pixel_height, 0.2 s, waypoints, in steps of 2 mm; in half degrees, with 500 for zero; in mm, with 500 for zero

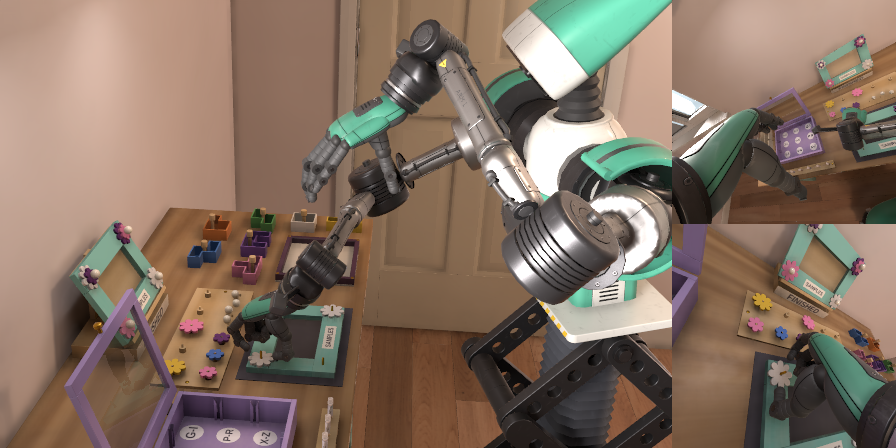R -107 797 1215, 0 100 -1, -89 1 46, 29, tips 16 17 107, 16 77 108, 6 44 69, -10 41 61, -21 40 55. L 34 429 1083, 0 100 0, 99 0 15, 96, tips 15 12 123, 21 -106 124, 4 -106 125, -13 -107 122, -28 -104 102. Camera 1617, 1 41 91, 100 -2 0

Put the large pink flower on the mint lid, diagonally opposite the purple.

R260341425500500500501t500499500i500501500m500500505r500499503l501498503 L352186594
